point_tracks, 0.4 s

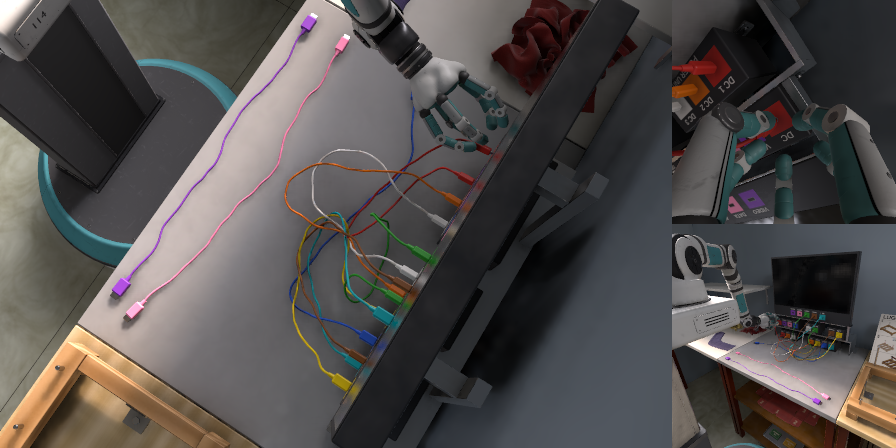R 245 -154 1192, 70 71 11, 20 -4 -98, 47, tips 0 -27 147, 26 -8 147, 24 33 150, -16 22 147, -26 -8 146. Base. Camera 1274, 1 -22 -98
0: (431.7, 79.7, 1.179)
1: (472.5, 134.9, 1.225)
2: (488.6, 128.0, 1.159)
3: (0.000, -0.027, 0.147)
4: (0.026, -0.008, 0.147)
5: (0.024, 0.033, 0.150)
6: (-0.016, 0.022, 0.147)
7: (-0.026, -0.008, 0.146)
base: (0.000, 0.000, 0.000)

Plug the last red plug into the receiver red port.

0: (423.5, 83.8, 1.190)
1: (466.4, 137.3, 1.229)
2: (478.8, 131.8, 1.176)
3: (0.000, -0.024, 0.147)
4: (0.023, -0.007, 0.147)
5: (0.015, 0.021, 0.147)
6: (-0.014, 0.020, 0.147)
7: (-0.023, -0.007, 0.146)
